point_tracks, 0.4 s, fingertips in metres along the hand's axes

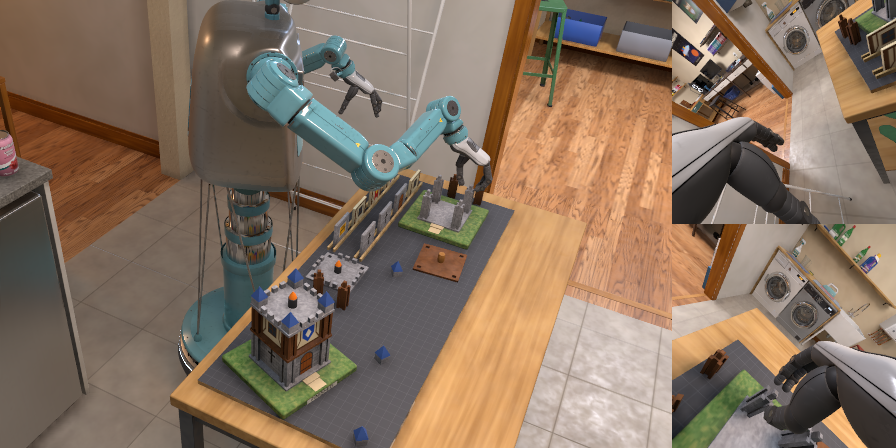R 364 -109 1835, -7 82 57, 91 29 -30, 30, tips 15 24 124, 24 69 126, 7 69 125. L 75 -363 2195, -12 82 57, -99 -4 -15, 96, tips 15 12 123, 21 -106 124, 4 -106 125. Base. Camera 1059, 7 -82 -57
0: (477.7, 143.5, 1.766)
1: (460.3, 180.2, 1.842)
2: (478.1, 185.1, 1.828)
3 thumb: (0.015, 0.024, 0.124)
4 index: (0.024, 0.069, 0.126)
5 middle: (0.007, 0.069, 0.125)
10: (363.4, 76.3, 2.127)
11: (340.5, 109.9, 2.187)
12: (375.7, 112.2, 2.204)
13 thumb: (0.015, 0.012, 0.123)
14 index: (0.021, -0.106, 0.124)
15 middle: (0.004, -0.106, 0.125)
base: (0.000, 0.000, 0.000)

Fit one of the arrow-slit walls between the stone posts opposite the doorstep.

0: (449.8, 137.0, 1.725)
1: (433.4, 174.8, 1.801)
2: (451.2, 179.9, 1.786)
5 middle: (0.007, 0.070, 0.125)
10: (363.3, 76.2, 2.128)
11: (340.4, 109.8, 2.187)
12: (375.6, 112.1, 2.204)
